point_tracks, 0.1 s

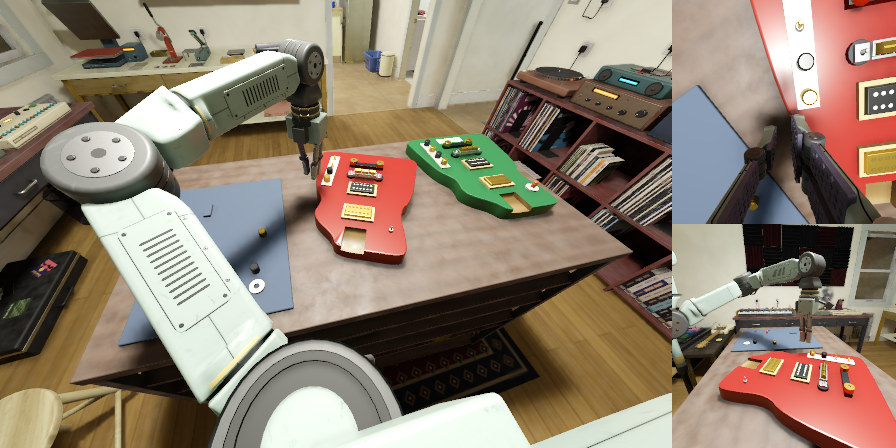R -68 -152 621, 0 66 75, 94 26 -23, 16. Base. Head -14 48. Camera 466, 0 -67 -74
0: (306.2, 125.3, 0.531)
1: (304.4, 166.8, 0.625)
2: (316.2, 169.4, 0.617)
base: (0.000, 0.000, 0.000)
head: (-0.243, 0.838)

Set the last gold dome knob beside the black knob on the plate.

0: (289.8, 134.1, 0.504)
1: (288.4, 175.9, 0.598)
2: (304.8, 179.7, 0.587)
head: (-0.242, 0.838)
